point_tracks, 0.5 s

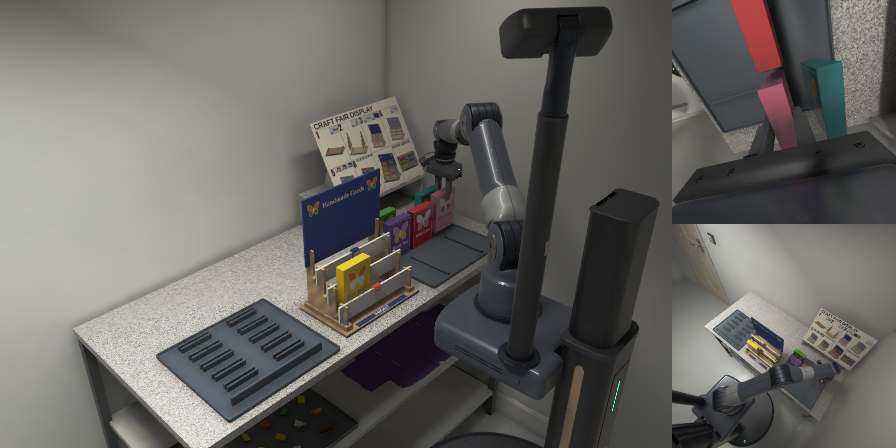R 356 -97 2055, 3 89 46, -70 -31 64, 27. Base. Camera 1821, -2 -89 -46
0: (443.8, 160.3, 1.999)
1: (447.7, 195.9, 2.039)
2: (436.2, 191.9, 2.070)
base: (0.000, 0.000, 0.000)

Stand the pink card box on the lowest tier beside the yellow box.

0: (452.6, 154.3, 1.933)
1: (453.1, 190.1, 1.982)
2: (447.8, 188.3, 1.996)
